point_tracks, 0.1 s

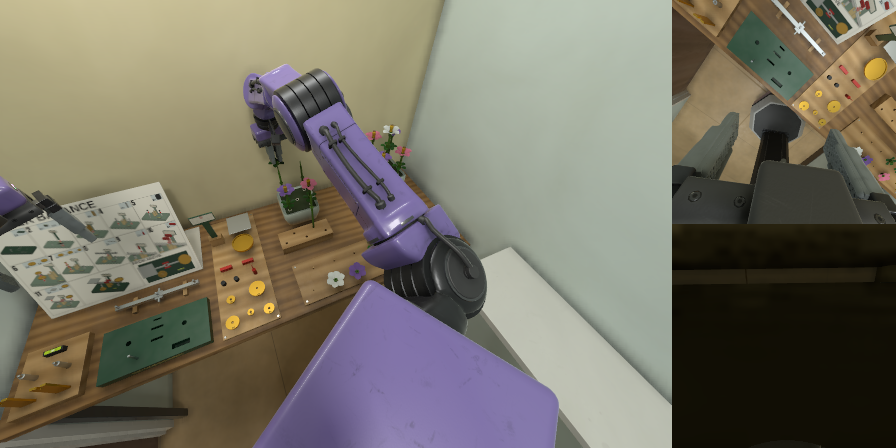R -196 -214 787, -4 55 83, 84 -43 33, 13. L -443 49 373, 0 61 79, 57 -65 50, 94. Base. Head -55 52. Camera 730, 0 -61 -79
0: (267.6, 123.7, 0.687)
1: (269.8, 158.5, 0.781)
2: (279.1, 155.1, 0.792)
10: (-51.5, 201.6, 0.279)
11: (87.0, 230.4, 0.402)
12: (-0.3, 283.6, 0.345)
base: (0.000, 0.000, 0.000)
head: (-0.958, 0.911)

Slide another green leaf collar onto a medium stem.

0: (269.4, 131.5, 0.706)
1: (272.1, 164.3, 0.802)
2: (279.8, 161.3, 0.811)
10: (-52.1, 201.9, 0.278)
11: (86.7, 230.6, 0.402)
12: (-0.7, 283.9, 0.344)
head: (-0.956, 0.911)
